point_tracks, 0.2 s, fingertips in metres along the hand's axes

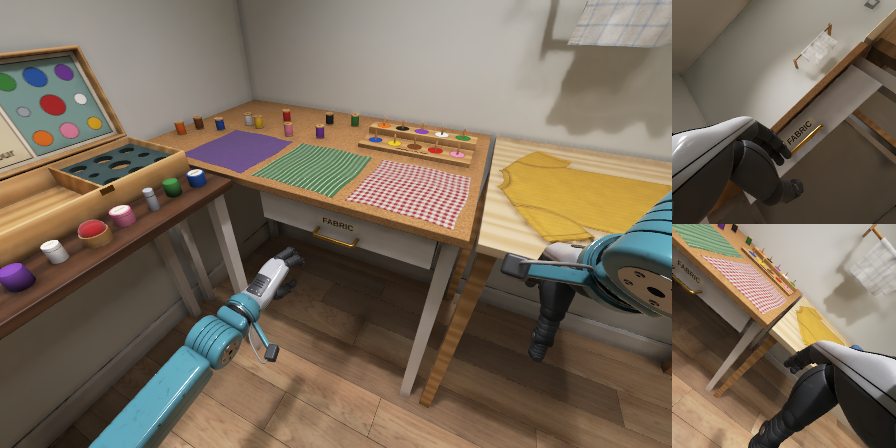R 258 113 379, 0 79 61, 47 -54 70, 96, tips 15 -12 123, 21 106 124, 4 106 125. L -91 110 664, 36 5 93, -28 96 6, 33, tips 15 -23 124, 21 -71 125, 4 -71 125. Base. Head 28 37. Camera 1181, 0 -79 -61
0: (583.9, 240.0, 0.306)
1: (536.6, 349.1, 0.338)
2: (535.8, 280.7, 0.420)
3 thumb: (0.015, -0.012, 0.123)
4 index: (0.021, 0.106, 0.124)
5 middle: (0.004, 0.106, 0.125)
10: (263.4, 279.0, 0.552)
11: (291.5, 283.2, 0.666)
12: (297.8, 260.9, 0.663)
13 thumb: (0.015, -0.023, 0.124)
14 index: (0.021, -0.071, 0.125)
15 middle: (0.004, -0.071, 0.125)
base: (0.000, 0.000, 0.000)
head: (0.487, 0.652)

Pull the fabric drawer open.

0: (584.1, 240.2, 0.306)
1: (536.8, 349.3, 0.338)
2: (536.0, 280.9, 0.420)
10: (274.6, 274.2, 0.563)
11: (302.6, 272.7, 0.678)
12: (307.5, 250.3, 0.668)
13 thumb: (0.015, -0.022, 0.124)
15 middle: (0.004, -0.072, 0.125)
